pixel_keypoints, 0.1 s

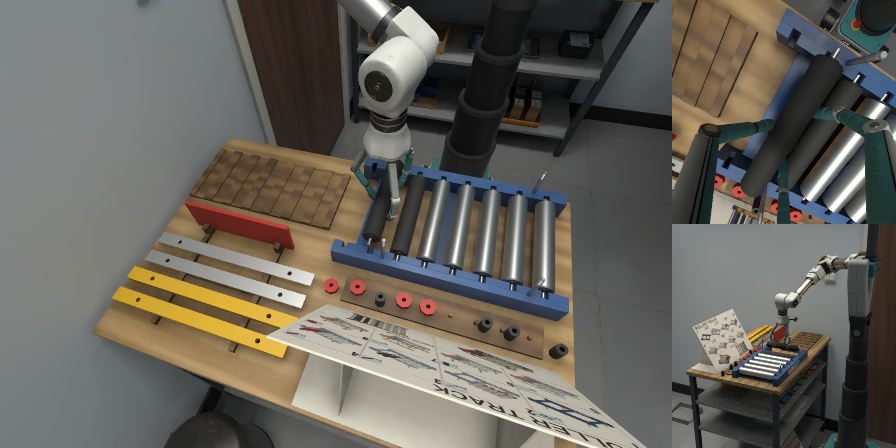R 102 -58 762, 7 56 82, 94 23 -24, 67, tips 0 -20 199, 44 24 200, -44 24 200. Base. Camera 683, -7 -57 -82

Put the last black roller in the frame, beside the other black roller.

R549403509531456505563467510t500524492i489481498m511481498 B500500500
